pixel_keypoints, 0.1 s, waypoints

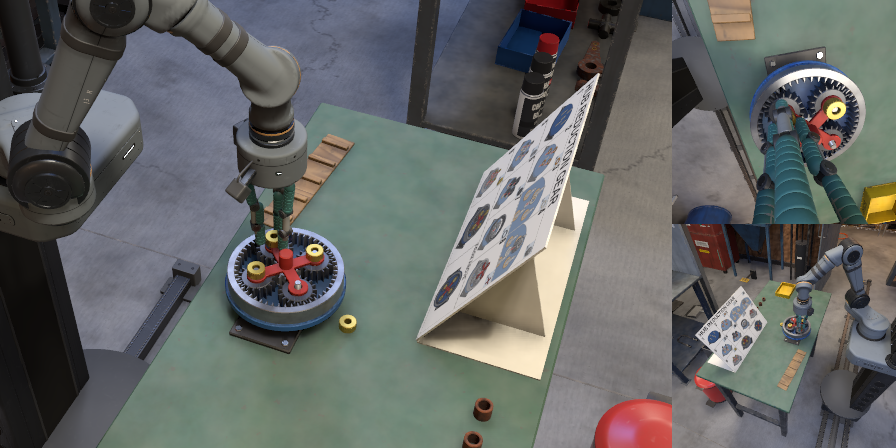R -96 16 1474, -3 72 70, 97 -13 18, 26. Base. Camera 1135, 3 -72 -70

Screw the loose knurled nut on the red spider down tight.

R436427500425510505450519494 B500500500
